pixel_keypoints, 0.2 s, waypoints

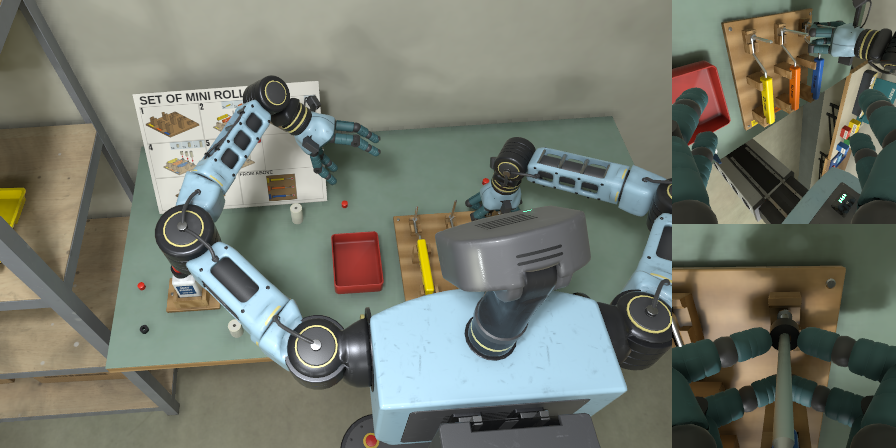R 364 -12 1311, 1 54 84, 100 -6 2, 14, tips 19 -14 109, 19 15 109, -19 7 108, -19 -6 108. L 32 -132 1134, 73 45 52, 69 -41 -60, 105, tips 19 60 132, 19 -61 132, -19 -61 132, -19 61 132. Base. Camera 1992, -2 -54 -84

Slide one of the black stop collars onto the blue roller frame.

R665441492645488493662486493t500497500i500503500m500504500r500496500 L459365496521404493485428495t500490499i500510499m500510499r500489499 B500500500
